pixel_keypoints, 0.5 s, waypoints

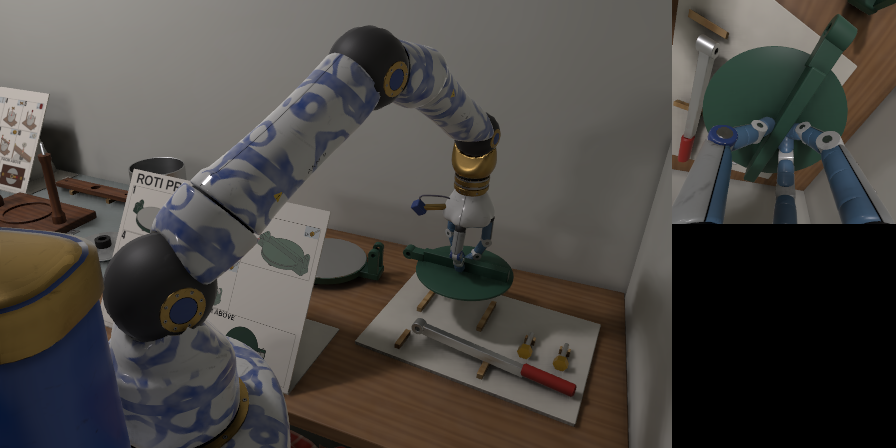R 241 66 1033, 4 85 52, 51 -46 73, 8, tips 0 -20 147, 5 6 146, -5 6 147. Base. Camera 640, 1 -90 -44

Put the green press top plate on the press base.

R539432587535517581543499592t500527485i472482473m529479471
